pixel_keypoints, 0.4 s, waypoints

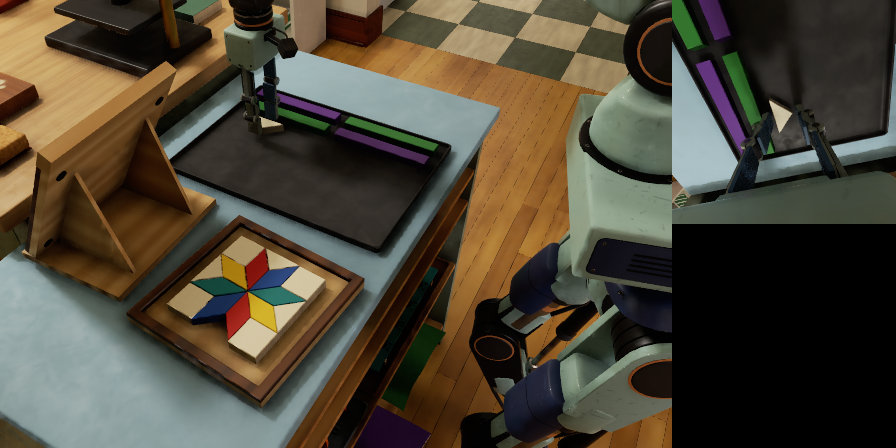R -135 -201 1138, 0 71 70, -49 61 -63, 42. Base. Camera 689, 0 -72 -70

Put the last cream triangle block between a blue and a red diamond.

R422251503434329499420348507
